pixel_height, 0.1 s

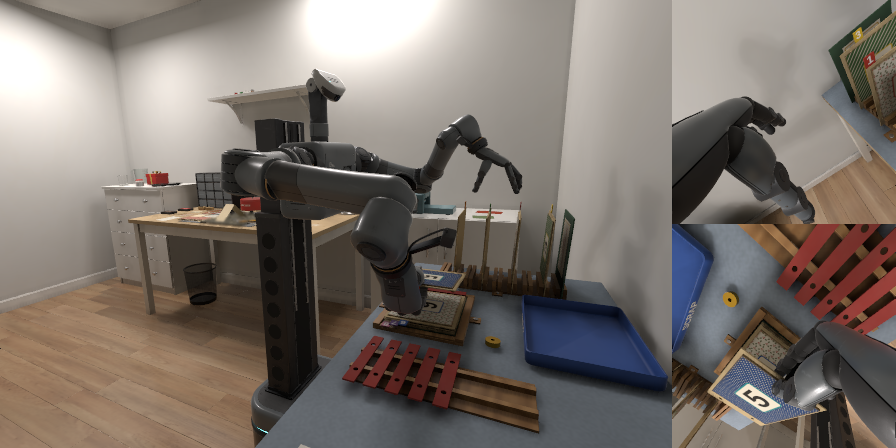R 151 246 625, 43 19 88, -7 98 -18, 0, tips 17 38 123, 24 53 125, 6 53 124, -14 42 57. L 503 116 1097, 0 100 0, -89 0 46, 96, tips 17 13 122, 29 -106 123, 6 -107 125, -18 -107 121. Base. Camera 348, -1 19 98, 100 3 0

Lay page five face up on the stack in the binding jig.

R420284100500500500500t505524489i499485494m500490494r500501499 L495188233 B500500500
